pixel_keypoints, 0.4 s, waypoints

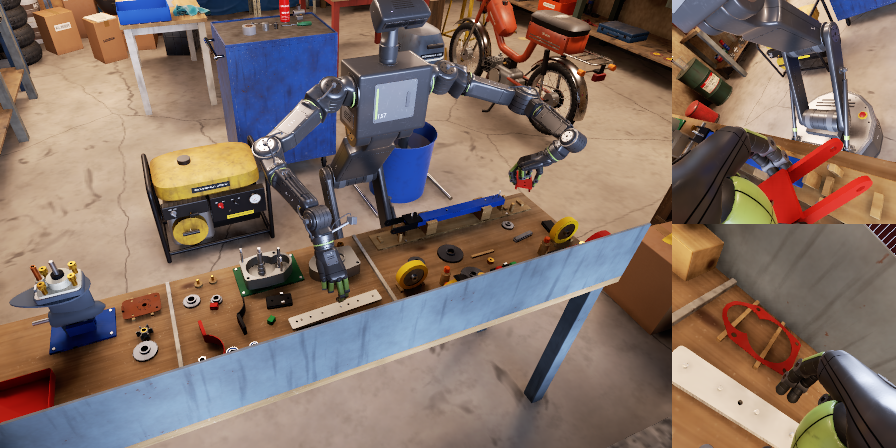R 2 190 1369, -1 77 64, 41 59 -70, 52, tips 15 13 124, 23 80 125, 6 80 125, -10 40 66, -22 39 60. L 674 -152 1683, -2 78 63, 94 22 -24, 45, tips 15 -14 125, 24 -75 126, 7 -75 125, -10 -43 56, -22 -41 51. Base. Camera 1089, 1 -77 -64

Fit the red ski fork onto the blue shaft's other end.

R500554502494583504505611500t500500500i500500500m500500500r500500500l500500500 L681391504678438500667430508t502472494i499514498m499515495r500500499l501501501 B500500500
